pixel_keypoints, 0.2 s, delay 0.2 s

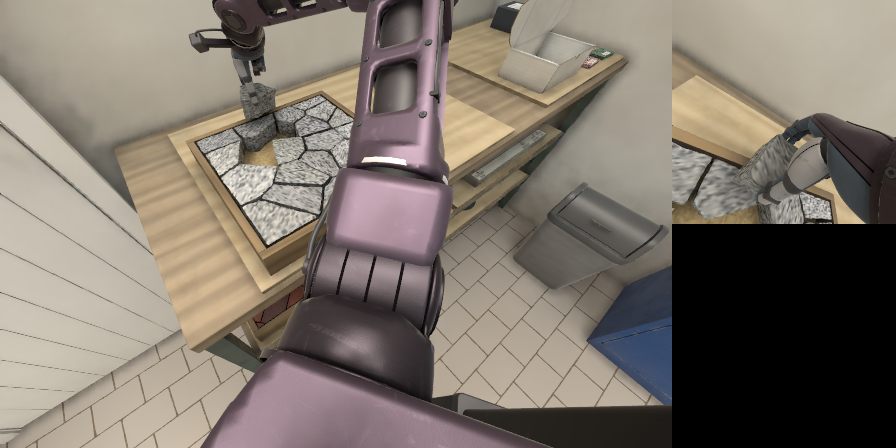R -189 -295 572, 0 58 81, -38 -75 54, 66, tips 13 -1 106, 20 77 105, 5 78 105, -9 35 47, -18 35 43. Base. Head -72 54. Camera 426, 0 -59 -81

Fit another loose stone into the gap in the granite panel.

R412215454422328466433301459t500520501i500489500m500489499r500500500l500499501 B500500500
